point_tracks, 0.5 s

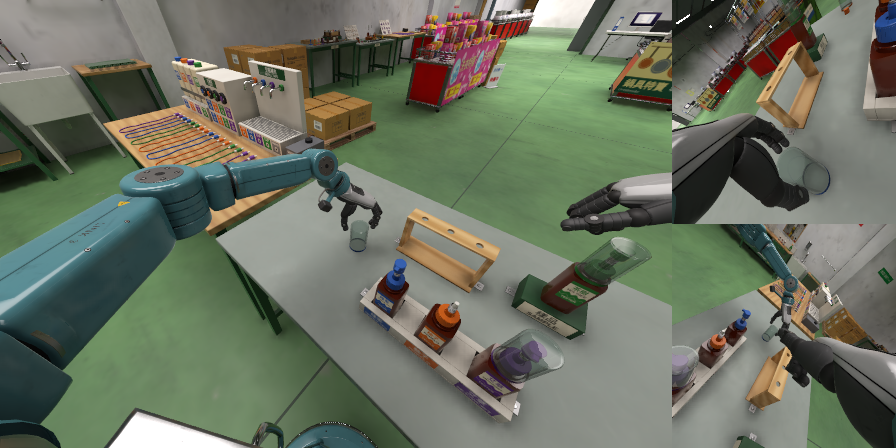R 379 30 324, 0 71 70, -68 -52 52, 0, tips 65 96 80, 22 54 79, 5 54 83. L 66 3 637, 0 71 70, -98 14 -14, 62, tips 15 -8 124, 24 -85 125, 7 -85 125. Base. Head 12 45. Camera 1342, 0 -71 -70
0: (689.4, 171.2, 0.239)
1: (606.3, 247.8, 0.318)
2: (588.4, 239.9, 0.329)
3: (0.065, 0.096, 0.080)
4: (0.022, 0.054, 0.079)
5: (0.005, 0.054, 0.083)
10: (361.7, 189.5, 0.553)
11: (344.2, 226.0, 0.631)
12: (372.0, 221.9, 0.643)
13: (0.015, -0.008, 0.124)
14: (0.024, -0.085, 0.125)
15: (0.007, -0.085, 0.125)
base: (0.000, 0.000, 0.000)
head: (0.210, 0.778)

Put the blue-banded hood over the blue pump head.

0: (689.4, 171.4, 0.239)
1: (606.4, 247.9, 0.319)
2: (588.5, 240.1, 0.329)
10: (361.2, 194.5, 0.564)
11: (344.3, 229.8, 0.642)
12: (371.2, 225.6, 0.654)
13: (0.015, -0.010, 0.124)
14: (0.024, -0.084, 0.125)
15: (0.007, -0.084, 0.125)
